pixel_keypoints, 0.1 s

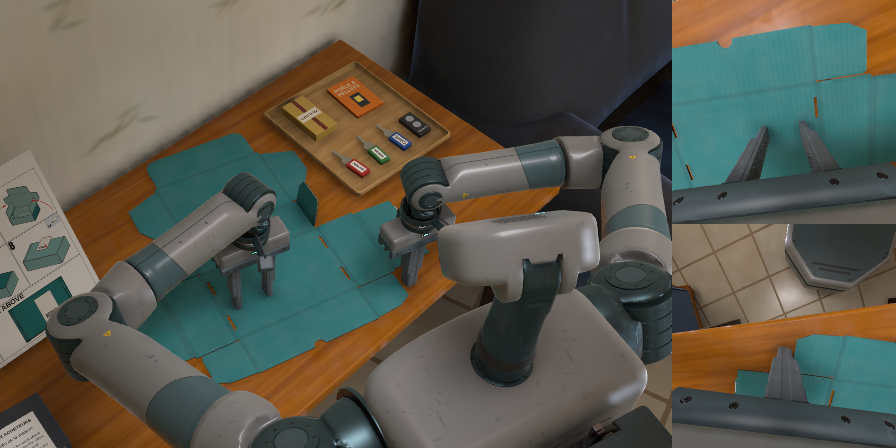R 135 99 1760, -4 64 77, -87 36 -34, 0. L -151 127 1717, -5 64 77, -87 35 -35, 50. Base. Camera 1420, 5 -64 -77

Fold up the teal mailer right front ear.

R573522500571580500562586500 L414548504397620504435598504 B500500500
